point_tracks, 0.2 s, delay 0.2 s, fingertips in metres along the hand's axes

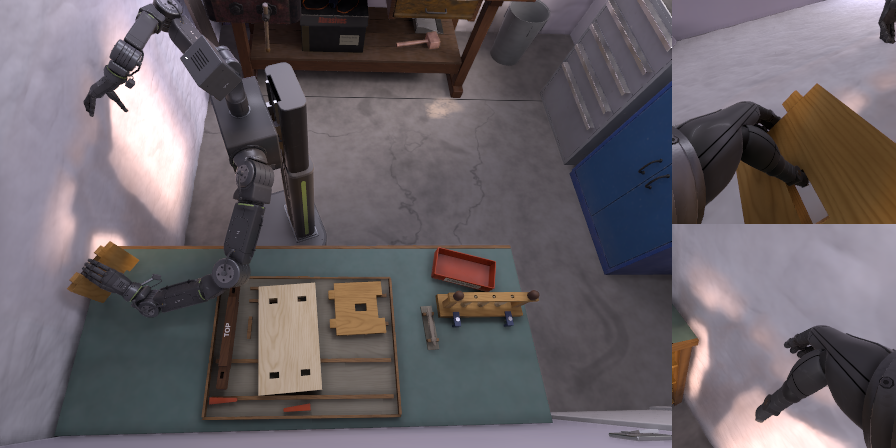R -750 -372 1199, -17 62 77, -90 23 -38, 81, tips 13 -10 103, 18 89 104, 3 90 105, -11 90 102, -24 88 86. L -754 138 1156, -88 -36 30, 10 49 87, 67, tips 12 1 106, 17 -78 106, 3 -79 106, -11 -78 102, -23 -79 90. Base. Camera 1306, 5 -43 -90
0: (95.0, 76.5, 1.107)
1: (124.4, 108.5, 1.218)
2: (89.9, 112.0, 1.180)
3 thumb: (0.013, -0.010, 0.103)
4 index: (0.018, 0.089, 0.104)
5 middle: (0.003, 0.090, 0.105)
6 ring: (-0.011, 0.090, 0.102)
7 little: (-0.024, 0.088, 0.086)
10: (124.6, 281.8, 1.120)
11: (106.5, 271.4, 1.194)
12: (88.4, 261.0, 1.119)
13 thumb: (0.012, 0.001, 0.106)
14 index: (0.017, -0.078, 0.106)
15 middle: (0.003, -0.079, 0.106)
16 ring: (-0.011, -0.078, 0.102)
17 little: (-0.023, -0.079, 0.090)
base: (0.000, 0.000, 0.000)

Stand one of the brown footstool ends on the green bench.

0: (95.2, 76.4, 1.107)
1: (124.5, 108.4, 1.218)
2: (89.9, 111.9, 1.180)
10: (130.4, 278.0, 1.148)
11: (111.9, 265.3, 1.216)
12: (98.9, 256.0, 1.155)
13 thumb: (0.012, -0.029, 0.106)
14 index: (0.017, -0.064, 0.107)
15 middle: (0.003, -0.070, 0.106)
16 ring: (-0.011, -0.071, 0.102)
17 little: (-0.023, -0.079, 0.091)
